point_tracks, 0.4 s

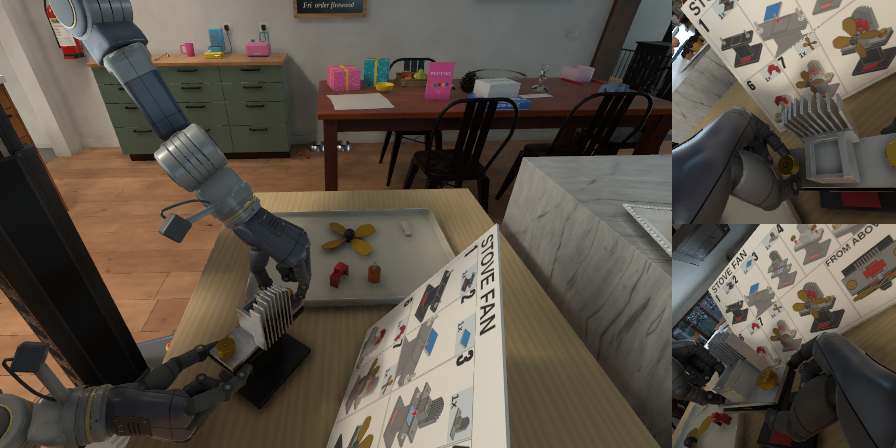R -149 185 467, 57 -30 76, 82 32 -48, 29, tips 14 18 124, 14 78 125, 6 45 63, -10 43 56, -22 41 51. L -80 107 530, -1 83 56, -98 -11 16, 12, tips 16 -28 124, 15 -66 125, 7 -43 74, -10 -40 66, -21 -39 59. Base. Camera 497, -1 -83 -56
0: (136.9, 425.3, 0.375)
1: (214.4, 349.8, 0.478)
2: (238.0, 368.2, 0.455)
3: (0.014, 0.018, 0.124)
4: (0.014, 0.078, 0.125)
5: (0.006, 0.045, 0.063)
6: (-0.010, 0.043, 0.056)
7: (-0.022, 0.041, 0.051)
10: (276.7, 228.8, 0.463)
11: (273.8, 290.6, 0.533)
12: (293.7, 293.7, 0.528)
13: (0.016, -0.028, 0.124)
14: (0.015, -0.066, 0.125)
15: (0.007, -0.043, 0.074)
16: (-0.010, -0.040, 0.066)
17: (-0.021, -0.039, 0.059)
base: (0.000, 0.000, 0.000)

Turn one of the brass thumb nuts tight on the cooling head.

0: (136.3, 426.4, 0.374)
1: (217.5, 353.4, 0.474)
2: (233.6, 365.9, 0.458)
3: (0.015, 0.052, 0.114)
4: (0.019, 0.042, 0.114)
5: (0.007, 0.045, 0.063)
6: (-0.010, 0.043, 0.055)
7: (-0.021, 0.041, 0.051)
10: (276.2, 228.6, 0.462)
11: (274.5, 296.5, 0.522)
12: (293.1, 287.6, 0.537)
14: (0.015, -0.067, 0.125)
